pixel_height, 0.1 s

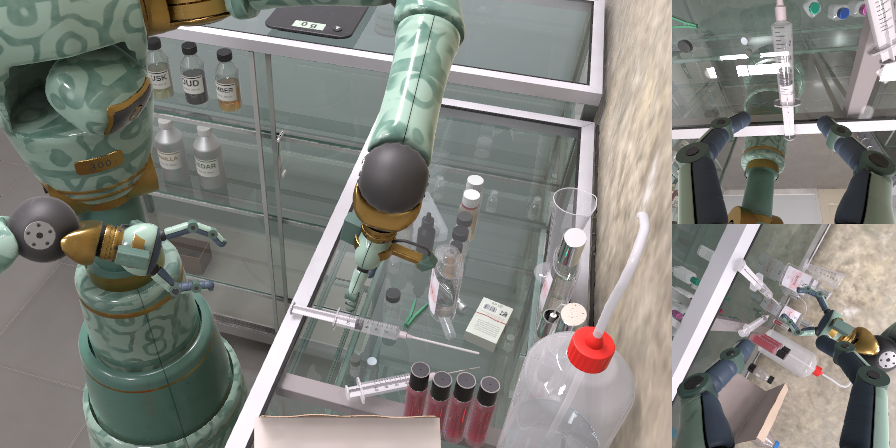R -134 529 502, 92 37 8, 29 -83 47, 41, tips 0 -26 97, 0 26 97. L 31 569 503, -14 99 7, -42 0 -91, 43, tips 0 27 96, 0 -27 96. Camera 643, 0 68 73, 100 0 0

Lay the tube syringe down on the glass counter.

R211262114500500500501t500500499 L357274095500507500501t500501500i500500500
